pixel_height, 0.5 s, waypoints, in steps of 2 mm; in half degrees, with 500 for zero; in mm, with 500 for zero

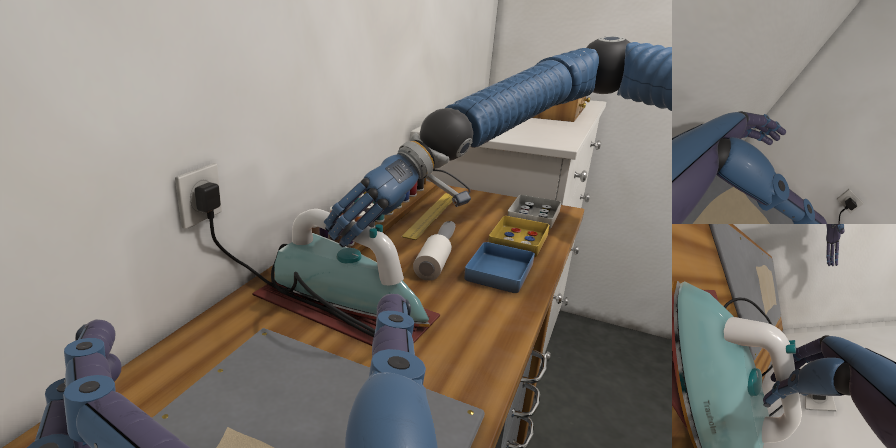R 17 353 764, -64 76 10, -41 -22 -89, 20, tips 14 27 145, 23 58 142, 6 65 142, -10 68 138. L -36 142 198, -30 7 95, 95 2 30, 116, tips 15 27 139, 23 -111 142, 6 -111 142, -11 -111 137. Camera 1297, 0 40 92, 100 0 0

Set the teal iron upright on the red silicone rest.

R345229475498501500485t500529496i498485495m500490496r500493498 L258334577500500500500
